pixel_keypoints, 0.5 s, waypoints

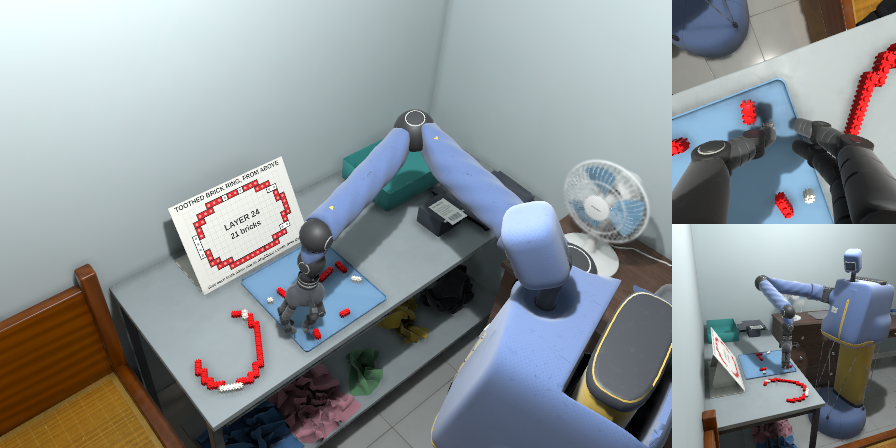R -108 295 1848, -16 74 65, -95 7 -31, 21, tips 0 -22 176, 15 21 178, -15 22 178. Base. Camera 2320, 3 -72 -69

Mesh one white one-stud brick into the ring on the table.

R468606502470644503454647501t500494502i500500500m500500500 B500500500
